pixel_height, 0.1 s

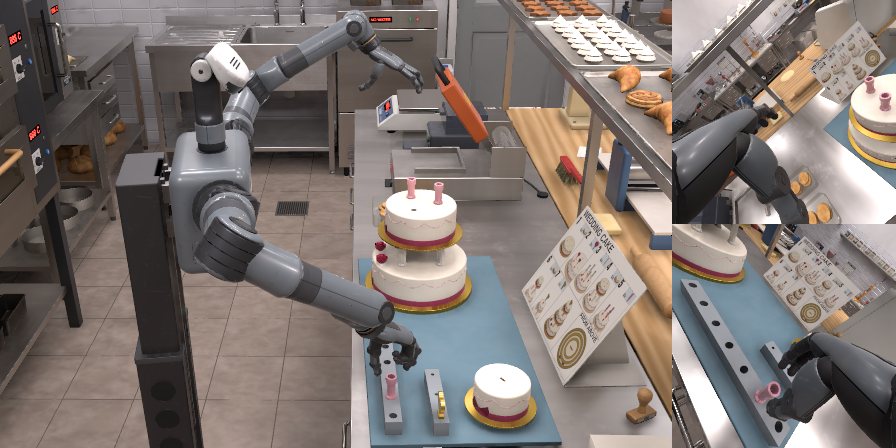R 102 1006 1331, -1 100 1, 91 1 42, 47, tips 17 15 124, 26 78 125, 6 78 125, -13 41 66. L 147 656 2157, 0 100 0, -99 0 15, 96, tips 17 37 106, 32 -130 106, 6 -131 107, -20 -130 104. Base. Camera 1138, -1 45 89, 100 2 0

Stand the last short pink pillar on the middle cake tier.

R391364132500500500501t500500500i500500500m500500500r500500499 L390092482t500500500i500500501m500500501r500500500 B500500500
